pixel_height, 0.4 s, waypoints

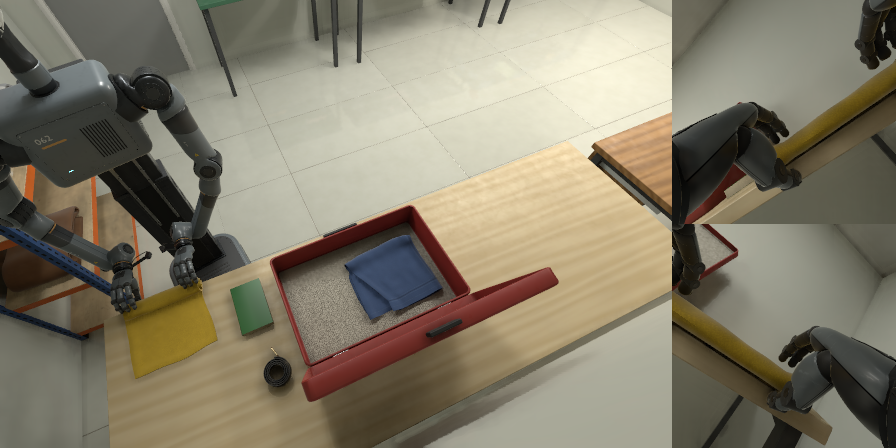R -771 1148 394, 33 56 -76, 22 -83 -52, 51, tips 17 15 124, 27 80 125, 6 83 124, -16 82 121. L -593 1153 479, 33 58 -74, -23 81 53, 54, tips 17 -12 124, 27 -82 125, 6 -82 124, -16 -82 121. Base. Camera 1172, -3 85 53, 100 4 0

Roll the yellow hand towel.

R134303023500500500497t499500500i500499500m500496500r500497500 L188281019500500500495t500496500i500503500m500501500r501506500 B500500500
